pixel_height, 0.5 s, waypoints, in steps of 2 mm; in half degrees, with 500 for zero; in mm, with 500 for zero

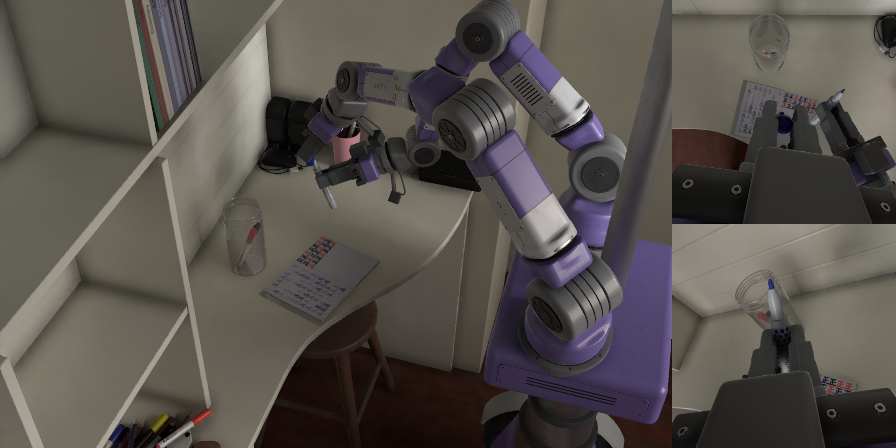R -47 1164 1476, -92 38 1, 11 26 96, 14. L -70 1024 1387, -44 86 26, 51 0 86, 16. Camera 2122, -1 66 75, 100 2 0

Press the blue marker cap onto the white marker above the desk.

R317187489515475531486 L308150549500500500484
